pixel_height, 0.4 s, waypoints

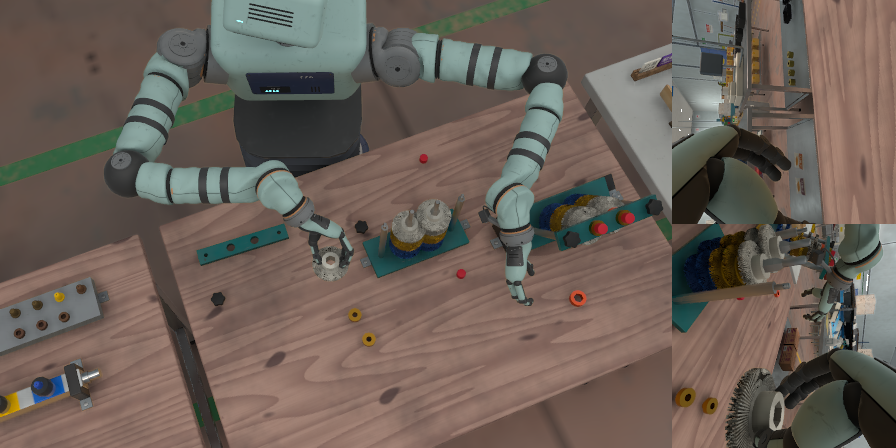R -32 1322 480, 1 81 -59, 100 -6 -6, 31, tips 13 21 105, 18 63 106, 3 66 105. L 377 1376 442, 54 81 -22, 29 7 95, 51, tips 13 -8 105, 18 -72 105, 3 -71 105. Base. Camera 1525, -1 92 39, 100 1 0

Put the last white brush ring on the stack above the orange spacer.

R386219254500472500486t502515496i499483496m500500500 L548300119500451499501t500499500m500499500 B500500500
